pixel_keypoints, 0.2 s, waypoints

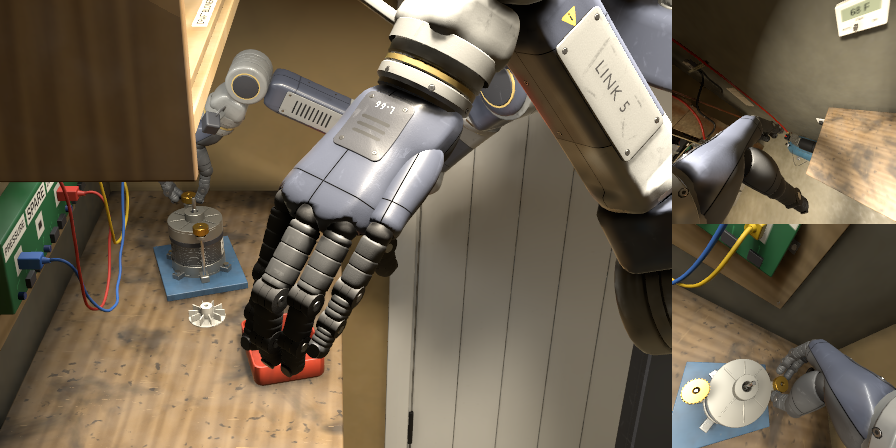R -244 -49 1542, 1 88 48, -97 -11 22, 24, tips 15 27 124, 24 67 125, 6 66 125, -10 40 66, -21 39 60. L -6 46 592, -7 84 53, 66 -36 66, 96, tips 15 12 123, 21 -106 124, 4 -106 125, -13 -107 122, -28 -104 102. Base. Camera 1678, 0 -88 -48

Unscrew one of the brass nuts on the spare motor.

R346354500361459497344449503t500502500i500496500m500495500r500500500l500500500 L504352500547553500426665500 B500500500
